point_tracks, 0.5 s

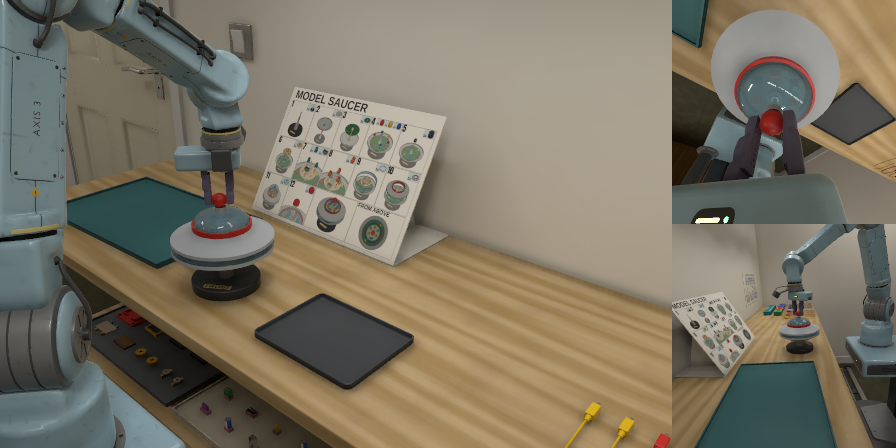R -187 -47 1042, 0 91 41, 99 -4 9, 25. Base. Camera 552, 0 -91 -41
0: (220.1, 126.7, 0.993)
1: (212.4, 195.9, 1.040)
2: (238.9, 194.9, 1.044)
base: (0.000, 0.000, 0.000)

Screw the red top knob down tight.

0: (219.3, 127.6, 0.988)
1: (219.7, 195.9, 1.040)
2: (230.5, 197.2, 1.034)
